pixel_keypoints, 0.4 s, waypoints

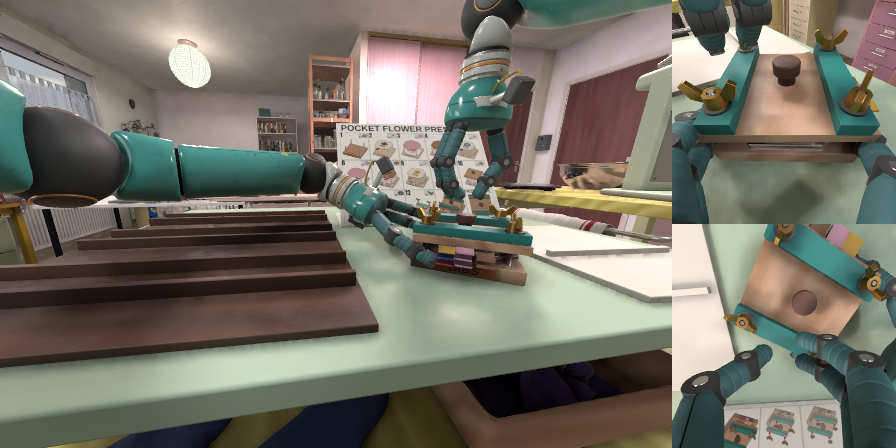R 204 -54 348, -1 97 23, -100 1 -6, 21, tips 0 -19 145, 12 19 147, -12 18 147. L 146 25 347, 82 50 -29, -46 26 -85, 117, tips 0 69 146, 12 -66 146, -12 -65 148. Base. Camera 925, 0 -97 -23

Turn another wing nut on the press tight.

R658317473646445521643448424t500500500i500500500m500500500 L527470501587547524595508486t500471504i500509503m500530503 B500500500
